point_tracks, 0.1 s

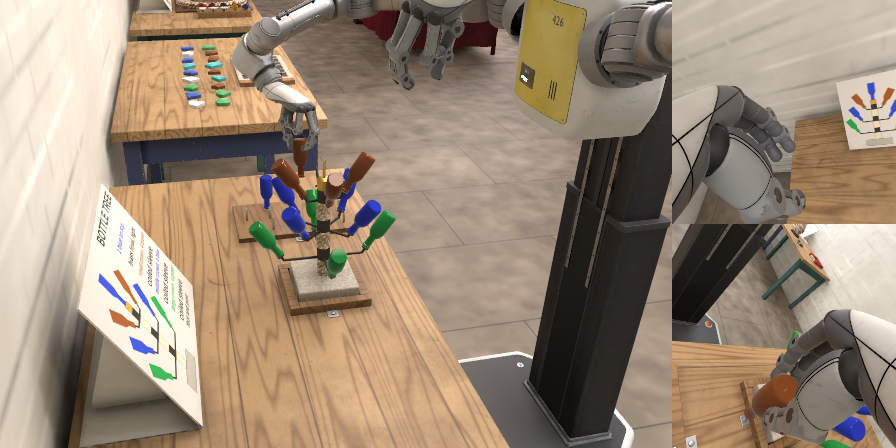R -84 -183 1517, 4 96 27, 86 11 -50, 25, tips 15 29 134, 26 71 135, 7 70 135, -11 47 60. L 109 -196 841, -12 80 59, 79 -29 54, 39, tips 14 -23 134, 26 -78 136, 7 -78 136, -11 -43 71. Base. Camera 1577, 1 -88 -48
0: (295.9, 91.0, 1.484)
1: (290.6, 143.3, 1.528)
2: (306.8, 144.2, 1.506)
3: (0.015, 0.029, 0.134)
4: (0.026, 0.071, 0.135)
5: (0.007, 0.070, 0.135)
6: (-0.011, 0.047, 0.060)
10: (439.6, -25.0, 0.770)
11: (435.9, 66.8, 0.858)
12: (402.8, 74.2, 0.825)
13: (0.014, -0.023, 0.134)
14: (0.026, -0.078, 0.136)
15: (0.007, -0.078, 0.136)
16: (-0.011, -0.043, 0.071)
base: (0.000, 0.000, 0.000)

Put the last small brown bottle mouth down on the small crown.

0: (297.7, 79.6, 1.448)
1: (296.2, 134.4, 1.478)
2: (307.5, 134.0, 1.462)
3: (0.015, 0.041, 0.131)
4: (0.025, 0.064, 0.134)
5: (0.006, 0.065, 0.134)
6: (-0.011, 0.046, 0.060)
10: (440.0, -25.3, 0.771)
11: (436.1, 66.5, 0.858)
12: (403.1, 73.9, 0.825)
16: (-0.011, -0.044, 0.071)
